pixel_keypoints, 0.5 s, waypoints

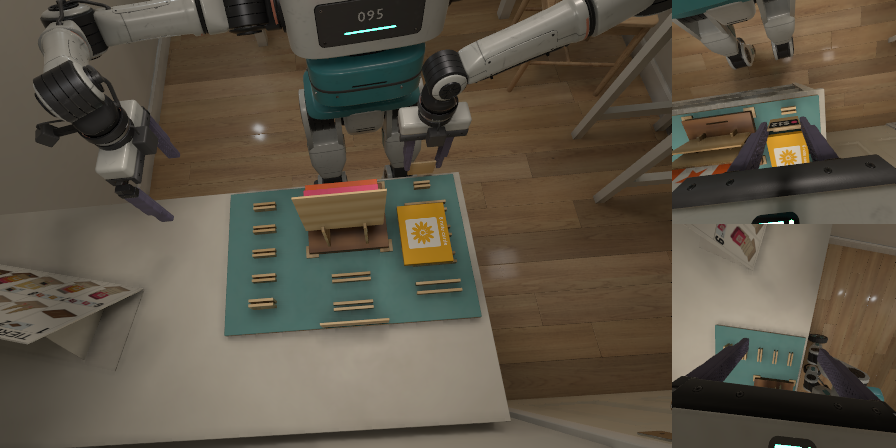R -325 -78 734, 8 36 93, -7 -93 37, 128. L 195 -139 854, 7 40 91, 100 -8 -4, 59. Base. Camera 888, -8 -37 -93

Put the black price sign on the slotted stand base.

R297388500 L543359488558407490527411489 B500500500
